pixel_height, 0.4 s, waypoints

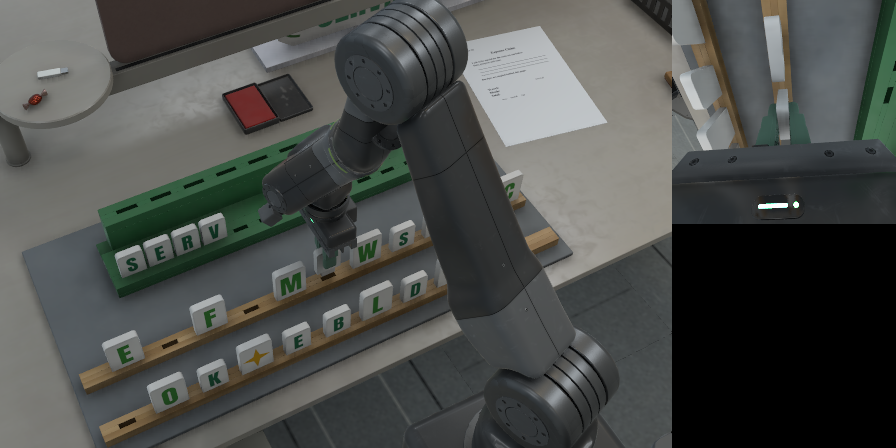R -16 1140 841, 0 100 0, -46 0 89, 11. Base. Camera 1223, 0 78 62, 100 0 0

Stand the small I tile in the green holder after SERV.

R255204124500500500489 B500500500
